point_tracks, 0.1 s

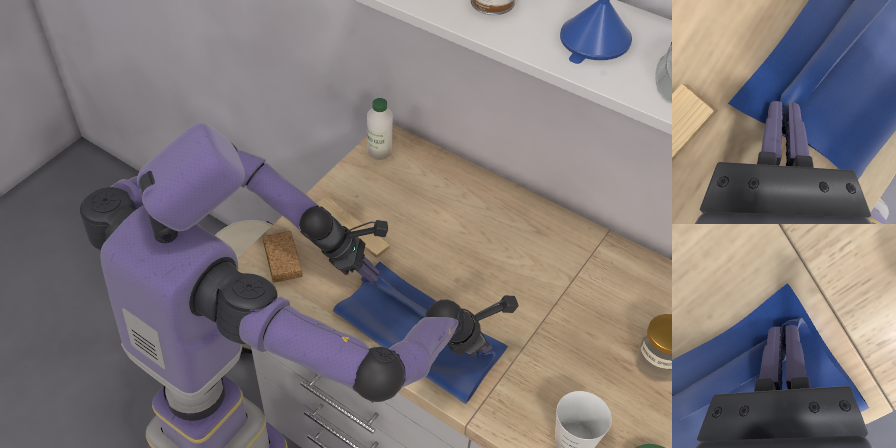R 280 229 1637, 51 37 78, 42 68 -60, 4. L 74 102 1758, 64 58 50, -19 75 -63, 4. Camera 1438, -3 -65 -76
0: (457.5, 326.0, 1.543)
1: (479.4, 339.0, 1.644)
2: (485.8, 348.5, 1.630)
10: (333.7, 239.4, 1.698)
11: (370.1, 277.9, 1.751)
12: (372.1, 268.5, 1.766)

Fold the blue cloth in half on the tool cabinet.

0: (457.6, 326.2, 1.544)
1: (479.6, 339.3, 1.644)
2: (485.8, 348.4, 1.630)
10: (334.5, 239.2, 1.700)
11: (370.9, 277.2, 1.753)
12: (372.7, 268.4, 1.768)
